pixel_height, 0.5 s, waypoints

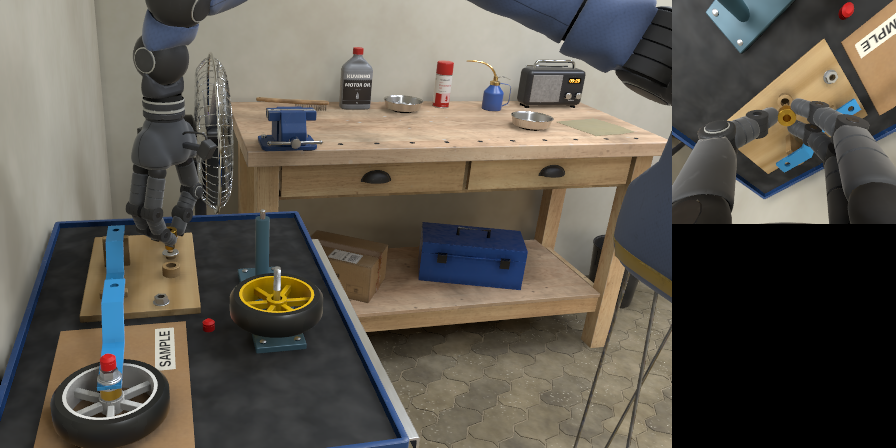R -237 438 960, 0 100 0, -48 0 -88, 12, tips 0 -18 176, 15 18 178, -15 16 178. Camera 531, 2 40 92, 100 -5 0

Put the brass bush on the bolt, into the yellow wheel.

R202199162500500500488t500507497i500493497m500496499
